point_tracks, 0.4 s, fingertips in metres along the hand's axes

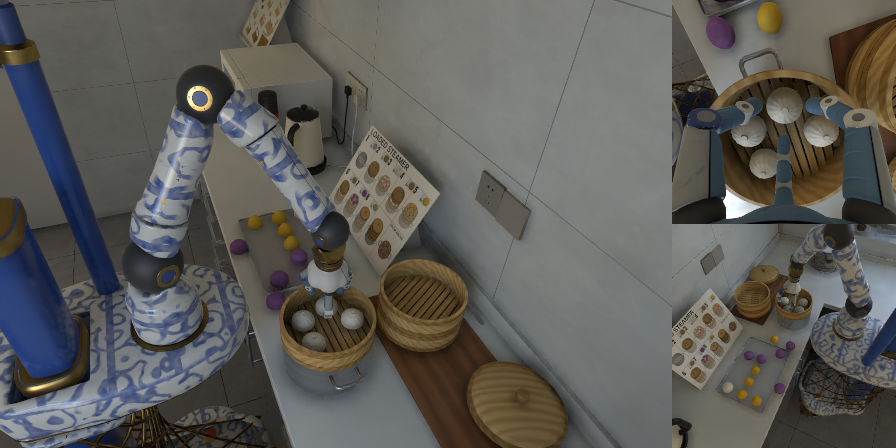R -22 169 1091, -4 62 78, 90 37 -25, 56, tips 0 -36 146, 32 18 146, -31 18 147. Base. Camera 968, 3 -78 -62
0: (327.2, 267.7, 0.997)
1: (311.0, 289.5, 1.100)
2: (340.5, 303.0, 1.082)
3 thumb: (0.000, -0.036, 0.146)
4 index: (0.032, 0.018, 0.146)
5 middle: (-0.031, 0.018, 0.147)
base: (0.000, 0.000, 0.000)

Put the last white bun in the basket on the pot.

0: (322.2, 234.7, 1.017)
1: (306.6, 261.4, 1.118)
2: (337.2, 272.6, 1.099)
3 thumb: (0.000, -0.037, 0.146)
4 index: (0.033, 0.018, 0.146)
5 middle: (-0.033, 0.018, 0.147)
